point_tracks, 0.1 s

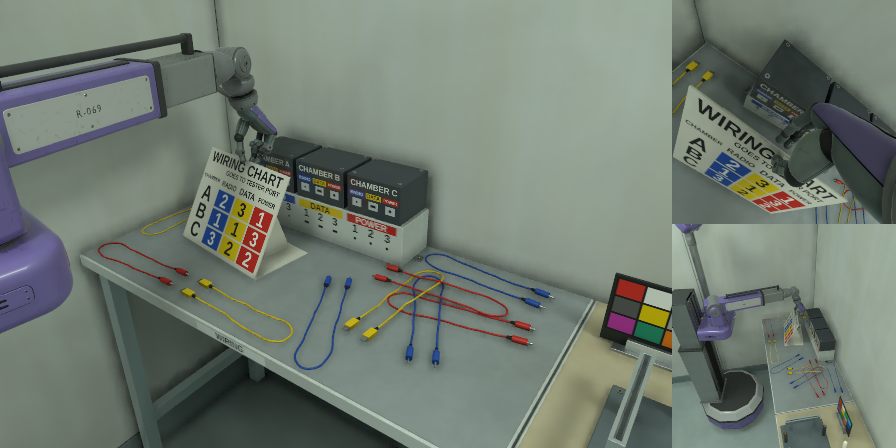R -208 -153 1281, -24 95 19, 66 2 75, 17, tips 16 34 120, 23 66 122, 6 66 122, -8 31 76, -18 32 69. Base. Camera 1423, -2 -89 -46
0: (258.3, 108.1, 1.258)
1: (241.1, 157.4, 1.267)
2: (253.4, 159.1, 1.295)
3: (0.016, 0.034, 0.120)
4: (0.023, 0.066, 0.122)
5: (0.006, 0.066, 0.122)
6: (-0.008, 0.031, 0.076)
7: (-0.018, 0.032, 0.069)
base: (0.000, 0.000, 0.000)

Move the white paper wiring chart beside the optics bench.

0: (255.5, 116.7, 1.260)
1: (238.1, 165.9, 1.268)
2: (250.9, 167.5, 1.297)
3: (0.015, 0.032, 0.122)
4: (0.023, 0.065, 0.123)
5: (0.006, 0.064, 0.122)
6: (-0.009, 0.031, 0.078)
7: (-0.018, 0.033, 0.071)
